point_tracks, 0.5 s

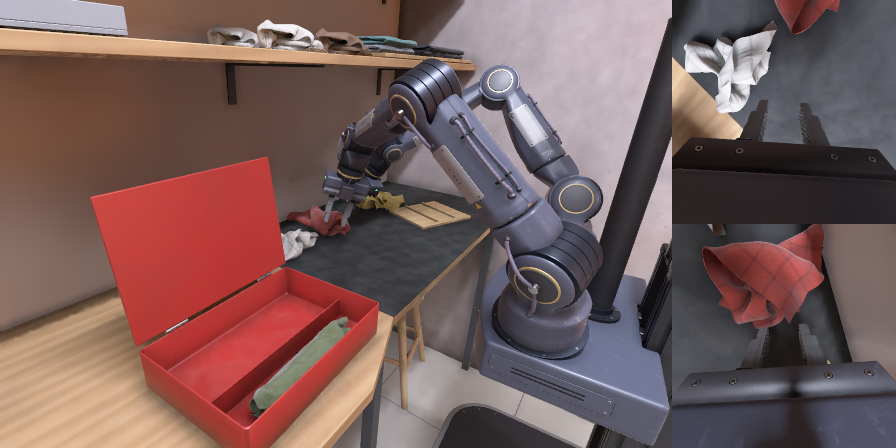R 43 -76 1197, -49 63 60, -40 -77 49, 35. L -2 -14 1011, -27 85 45, 96 22 16, 38. Base. Camera 471, 2 -93 -38
0: (369.2, 171.9, 1.125)
1: (352.4, 205.7, 1.183)
2: (345.1, 192.6, 1.210)
10: (347.3, 177.0, 0.958)
11: (344.7, 220.2, 1.016)
12: (324.0, 215.3, 1.007)
base: (0.000, 0.000, 0.000)

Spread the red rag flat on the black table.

0: (365.3, 178.3, 1.140)
1: (347.4, 208.0, 1.210)
2: (338.2, 196.4, 1.218)
10: (350.5, 180.0, 0.976)
11: (346.3, 223.5, 1.025)
12: (329.3, 217.2, 1.030)
